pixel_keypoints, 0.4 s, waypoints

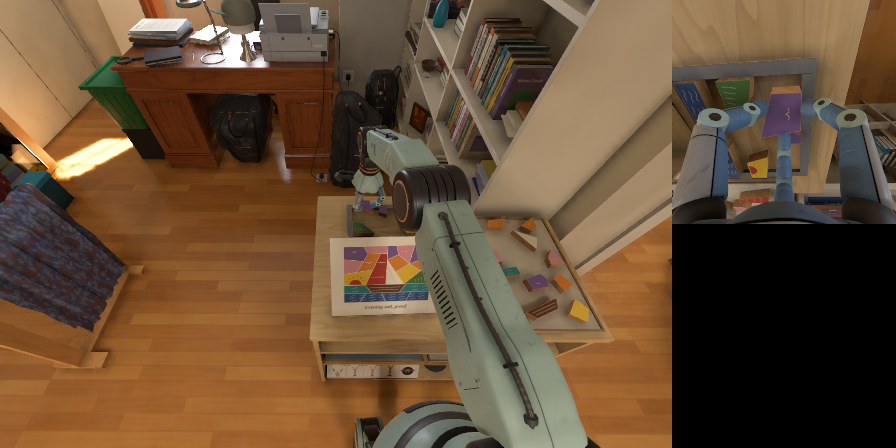R 96 -67 959, -2 62 78, 56 -64 52, 41, tips 0 -28 146, 25 15 146, -25 14 146. Base. Camera 798, 0 -60 -80

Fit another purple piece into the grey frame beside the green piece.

R530431508523476512530464504t500506498i493495498m508496498 B500500500
